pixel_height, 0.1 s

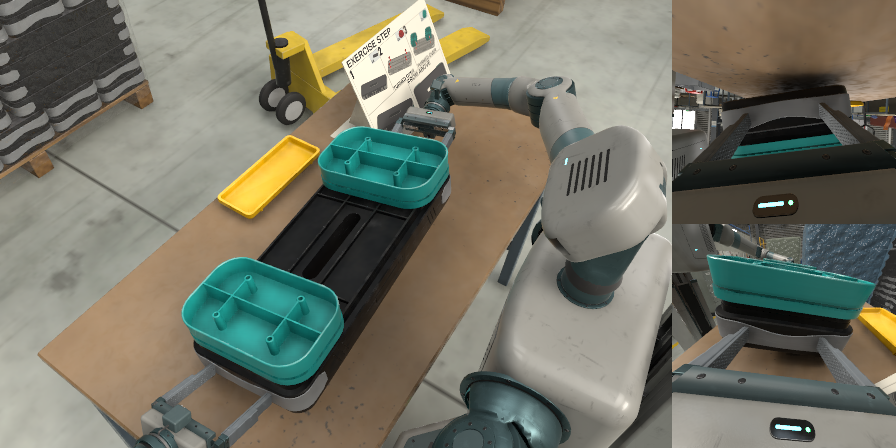R 175 972 1058, -46 24 -85, -84 19 51, 128. L -193 975 453, 54 35 76, -84 19 51, 128. Base. Camera 1064, -1 75 66, 100 1 0

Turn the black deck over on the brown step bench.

R403157120484501483501 L240370121493498477501 B500500500
